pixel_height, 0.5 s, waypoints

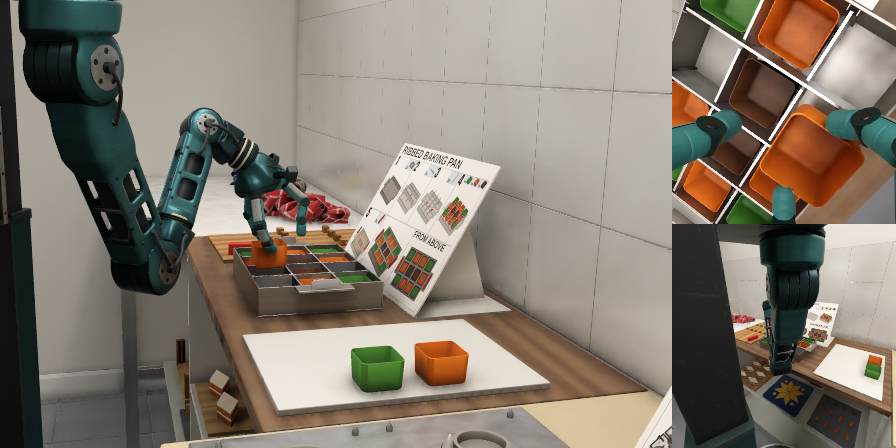R -100 308 1393, 30 95 8, -92 31 -26, 68, tips 0 -42 152, 37 21 152, -37 21 153. Base. Camera 424, 0 20 98, 100 -2 0

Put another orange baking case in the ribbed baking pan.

R278251088500500500485t500500500i498498499m503498499 B500500500
